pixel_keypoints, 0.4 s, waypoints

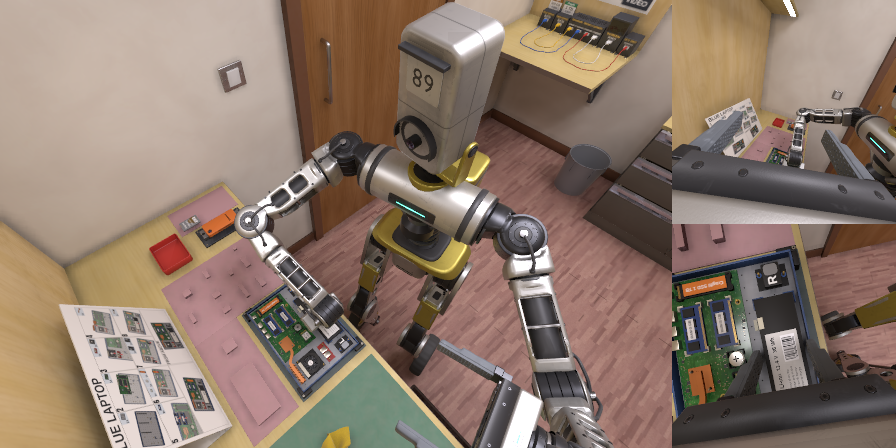R -58 267 1037, -19 27 94, 76 -57 31, 61. L 119 212 450, -81 -40 42, 58 -64 50, 110. Base. Camera 1020, -3 -60 -80

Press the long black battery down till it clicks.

R487625496468643492491615498 L685834500 B500500500
